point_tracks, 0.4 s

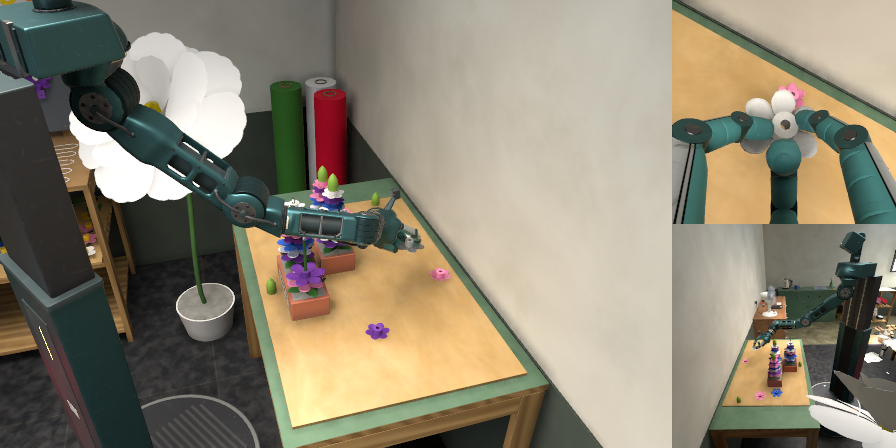R 185 50 1439, 63 37 68, 34 65 -68, 24, tips 0 -19 143, 18 10 157, 19 -11 99. Base. Camera 1731, -1 -84 -55
0: (379.5, 225.2, 1.357)
1: (402.7, 236.7, 1.454)
2: (410.0, 248.1, 1.424)
3: (0.000, -0.019, 0.143)
4: (0.018, 0.010, 0.157)
5: (0.019, -0.011, 0.099)
base: (0.000, 0.000, 0.000)

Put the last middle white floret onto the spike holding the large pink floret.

0: (379.7, 220.9, 1.350)
1: (404.2, 234.6, 1.442)
2: (409.0, 242.1, 1.422)
3: (0.000, -0.017, 0.142)
4: (0.013, 0.008, 0.155)
5: (0.019, -0.010, 0.099)
